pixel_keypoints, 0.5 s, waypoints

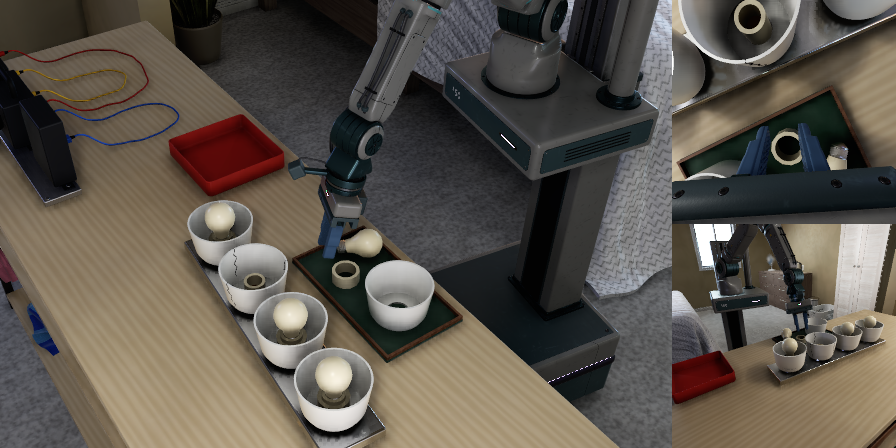R -16 38 1478, -23 83 51, -22 -55 80, 30. Camera 1087, 0 -76 -65

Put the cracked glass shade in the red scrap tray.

R467427481434516479437493481
